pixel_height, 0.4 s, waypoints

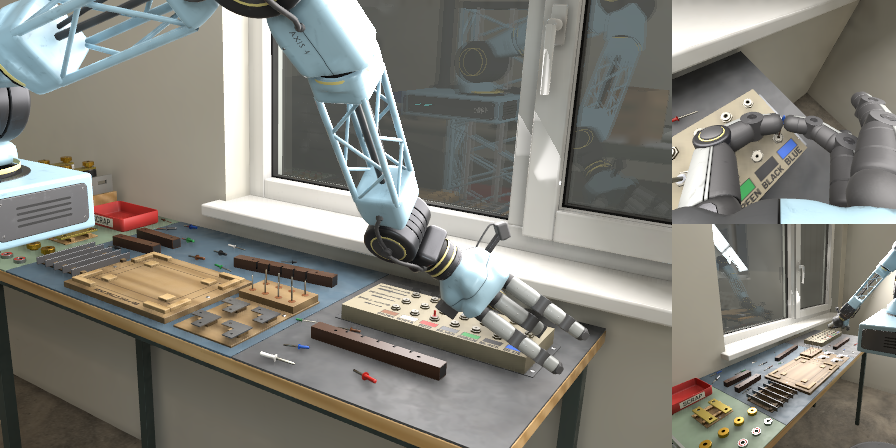R 320 447 1009, 81 59 8, 18 -11 -98, 0, tips 0 -14 158, 30 96 176, 0 9 160, -30 94 176. Camera 509, 1 27 96, 100 -2 0

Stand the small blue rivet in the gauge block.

R527326061t500505497i500500500m500492496r500500500
